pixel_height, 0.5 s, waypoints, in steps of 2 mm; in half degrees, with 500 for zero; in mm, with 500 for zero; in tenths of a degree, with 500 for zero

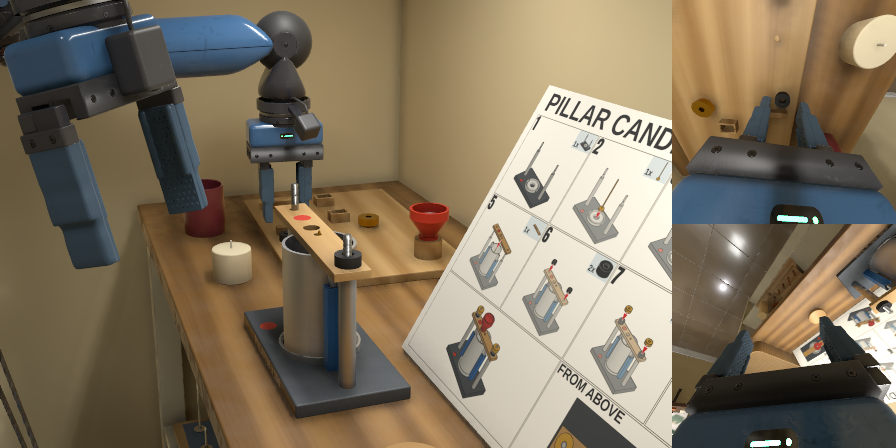R -125 172 522, 24 97 -6, 37 -3 93, 94. L -68 350 1094, 0 100 0, -98 0 -21, 38. Base. Camera 1254, 0 32 95, 100 0 0

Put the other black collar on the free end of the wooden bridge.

R141217541 L287229439500500500462 B500500500
